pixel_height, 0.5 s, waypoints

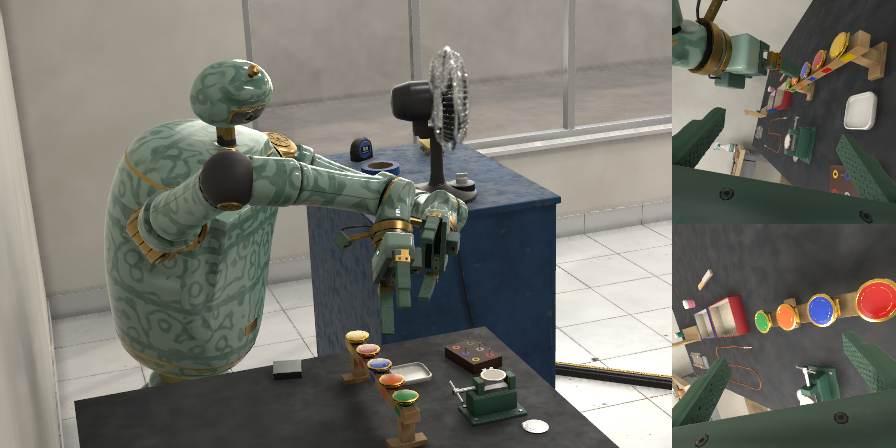R 54 669 1566, -3 73 -69, -20 67 72, 110. L 120 670 1775, -25 17 -95, -6 98 19, 110. Camera 832, -2 31 95, 100 6 0

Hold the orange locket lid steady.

R394319153500500499500 L424271152500500499500
